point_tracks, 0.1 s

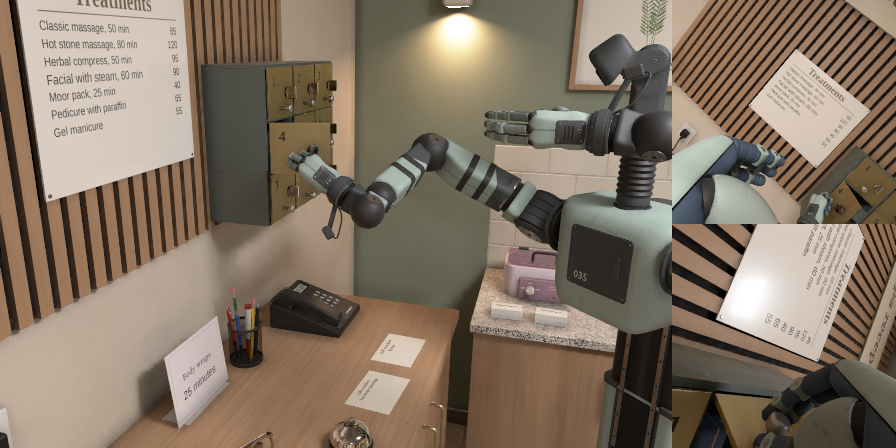R -88 -127 1292, -49 -33 81, -59 -56 -58, 8, tips 13 28 105, 20 49 106, 5 49 105, -8 34 53. L 283 -168 928, -36 -29 89, 93 -14 33, 81, tips 13 10 103, 18 -89 104, 3 -89 105, -11 -90 102. Camera 726, 0 -96 -28
0: (320.5, 179.2, 1.195)
1: (298.7, 168.3, 1.300)
2: (290.5, 160.4, 1.284)
3: (0.013, 0.028, 0.105)
4: (0.020, 0.049, 0.106)
5: (0.005, 0.049, 0.105)
6: (-0.008, 0.034, 0.053)
10: (571.9, 126.3, 0.822)
11: (543.2, 112.4, 0.945)
12: (489.5, 117.7, 0.911)
13: (0.013, 0.010, 0.103)
14: (0.018, -0.089, 0.104)
15: (0.003, -0.089, 0.105)
16: (-0.011, -0.090, 0.102)

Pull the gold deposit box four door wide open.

0: (309.5, 181.7, 1.174)
1: (294.9, 168.6, 1.283)
2: (288.6, 162.7, 1.273)
3: (0.013, 0.035, 0.102)
4: (0.019, 0.046, 0.105)
5: (0.005, 0.047, 0.104)
6: (-0.008, 0.034, 0.052)
10: (572.3, 126.3, 0.822)
11: (543.6, 112.4, 0.945)
12: (489.9, 117.6, 0.911)
